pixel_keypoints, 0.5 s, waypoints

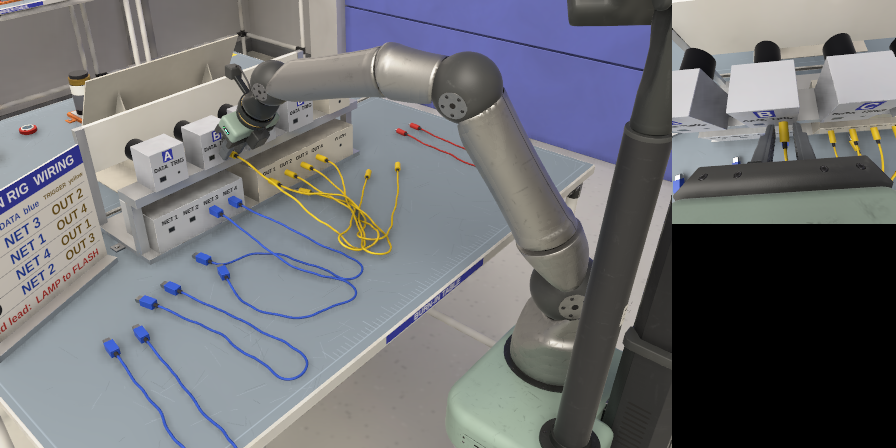R -208 -147 1300, -44 43 79, 68 -41 61, 25. Base. Camera 752, -2 -84 -54

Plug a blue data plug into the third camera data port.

R415357456384416456401404458 B500500500
